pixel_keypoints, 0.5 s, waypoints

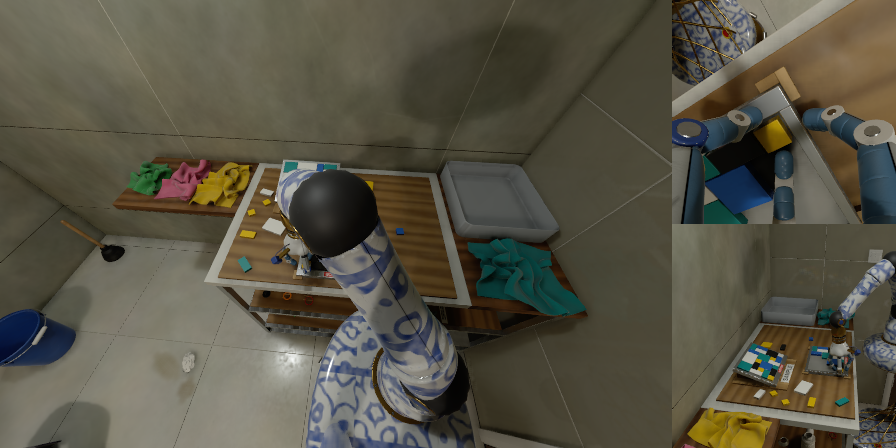R -110 127 734, -2 70 71, -41 -65 63, 42, tips 0 -30 146, 23 13 146, -26 15 146. Base. Head 6 53. Camera 703, 0 -60 -80

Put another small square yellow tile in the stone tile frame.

R460514472467564473460539482t500501500i502501501m497501500 B500500500
